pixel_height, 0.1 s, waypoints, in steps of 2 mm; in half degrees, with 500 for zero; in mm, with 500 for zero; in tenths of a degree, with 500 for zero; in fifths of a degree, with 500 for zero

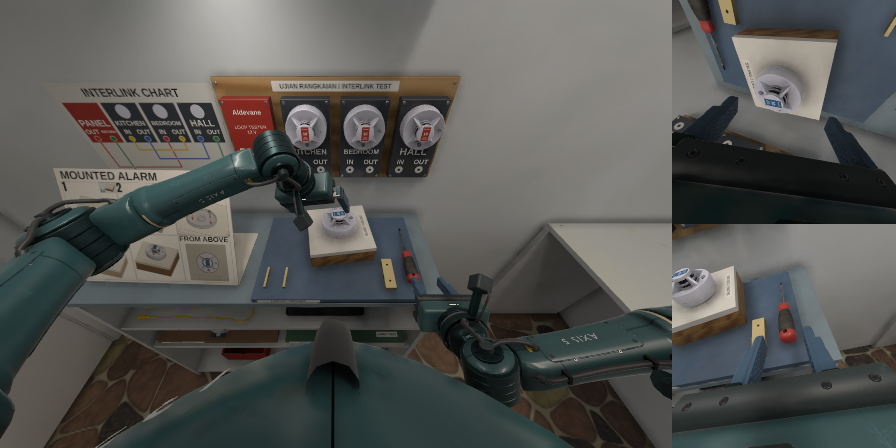R 203 440 255, 1 47 88, 100 -1 -1, 46. L -34 354 403, 28 87 40, -96 24 15, 110. Base. Head -1 45. Camera 1350, 0 71 71, 100 0 0

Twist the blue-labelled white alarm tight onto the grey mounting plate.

R427282455502500500500 L315209506515501488500 B500500500 E500499
